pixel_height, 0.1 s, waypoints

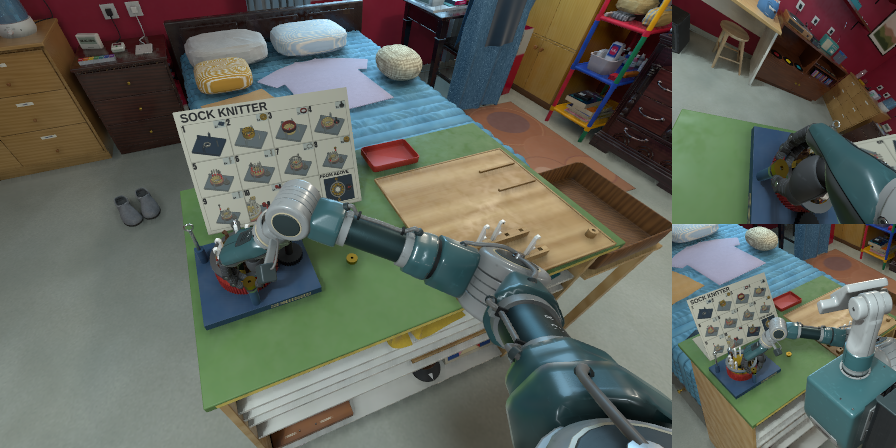R -168 547 355, 0 100 0, -99 0 14, 19, tips 15 30 124, 23 64 125, 6 63 125, -10 40 62, -21 39 56. Base. Head -20 47. Camera 648, 0 73 68, 100 0 0

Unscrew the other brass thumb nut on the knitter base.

R248280102500466501486t502513497i499494498m500494498r500500498l500500498 B500500500 E497500
